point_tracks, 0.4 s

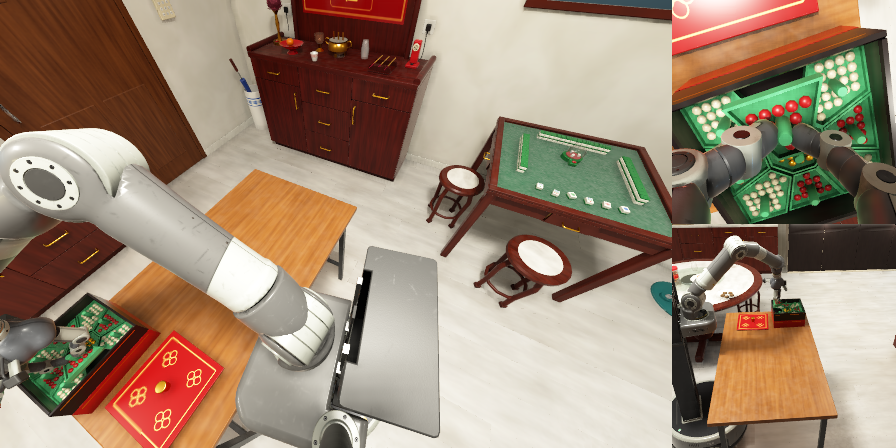R -665 326 554, -7 65 76, -72 49 -49, 7, tips 0 -16 175, 30 122 159, 0 15 177, -30 125 156. Base. Head -76 53. Camera 812, 0 -60 -80
0: (17.3, 343.4, 0.463)
1: (73.3, 350.6, 0.561)
2: (59.0, 359.2, 0.548)
3: (0.000, -0.016, 0.175)
4: (0.030, 0.122, 0.159)
5: (0.000, 0.015, 0.177)
6: (-0.030, 0.125, 0.156)
base: (0.000, 0.000, 0.000)
head: (-1.321, 0.929)

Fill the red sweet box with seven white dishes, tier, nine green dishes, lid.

0: (28.6, 343.6, 0.480)
1: (79.3, 352.3, 0.576)
2: (69.2, 358.5, 0.566)
3: (0.000, -0.005, 0.171)
4: (0.030, 0.123, 0.159)
5: (0.000, -0.003, 0.170)
